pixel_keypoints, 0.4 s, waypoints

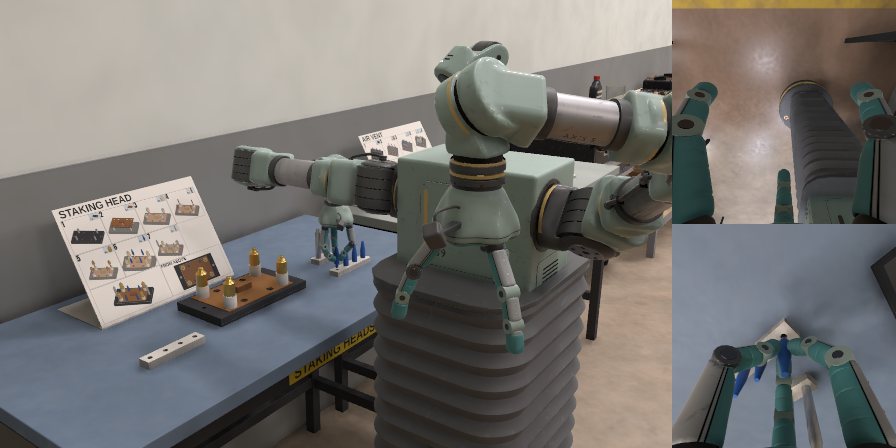R 2 88 1884, 2 95 30, -93 -8 35, 8, tips 0 -12 145, 11 6 145, -11 6 145. L 155 100 787, 2 95 30, -99 -2 14, 142, tips 0 82 147, 71 -41 147, -71 -41 147. Base. Camera 698, -2 -95 -30

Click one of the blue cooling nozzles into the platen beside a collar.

R481440462486505464478504462t500517490i477487484m523487484 L638479499563624499706633500 B500500500
